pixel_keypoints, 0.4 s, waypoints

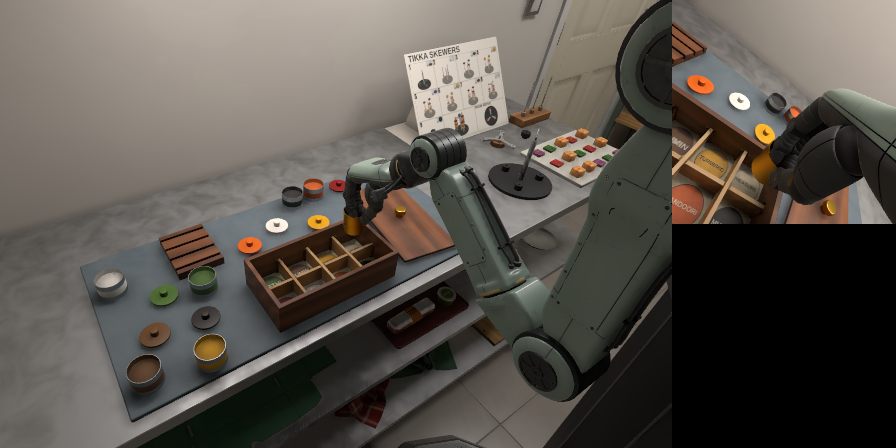R 53 -20 915, -10 71 70, -55 -63 55, 3, tips 19 45 148, 31 66 150, 9 68 149, -14 52 67. Base. Camera 704, 5 -77 -64

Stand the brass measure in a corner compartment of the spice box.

R531445534525512533520505529t502512496i498494498m499495497r500499501 B500500501
